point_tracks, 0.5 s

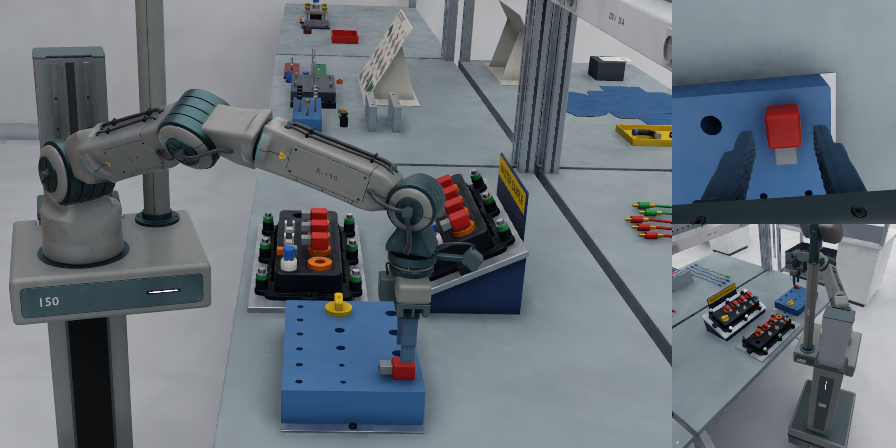R 103 179 1403, -4 93 36, 3 36 -93, 44. Base. Camera 780, 3 -93 -36
0: (410.1, 269.8, 1.360)
1: (402.6, 333.9, 1.433)
2: (406.9, 354.8, 1.374)
base: (0.000, 0.000, 0.000)

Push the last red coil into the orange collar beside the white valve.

0: (408.3, 291.2, 1.373)
1: (401.0, 353.7, 1.446)
2: (405.1, 375.3, 1.386)
